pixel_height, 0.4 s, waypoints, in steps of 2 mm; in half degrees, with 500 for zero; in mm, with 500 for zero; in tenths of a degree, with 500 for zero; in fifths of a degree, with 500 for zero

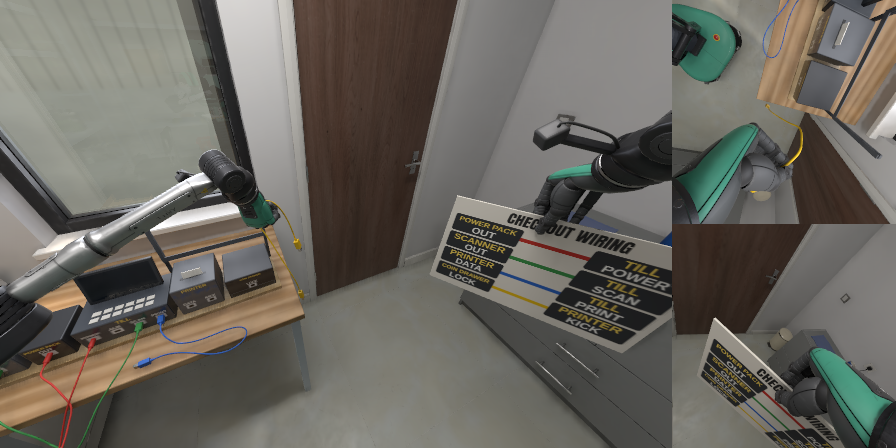R 372 239 330, 0 100 1, 40 -1 91, 0, tips 14 42 124, 20 55 125, 4 53 125, -13 51 121, -27 53 109. L -188 314 524, 15 31 94, 4 -95 31, 0, tips 13 -42 124, 18 -50 125, 3 -45 123, -9 -31 80, -18 -32 72. Base. Head 0 36. Camera 1529, 0 58 81, 100 0 0

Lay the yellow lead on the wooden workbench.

R540224644t501530485i499477489m501491495r500498499l500499500 L253213597501502500500t504477490i501514494m502507496r500501499l501500501 B500500500
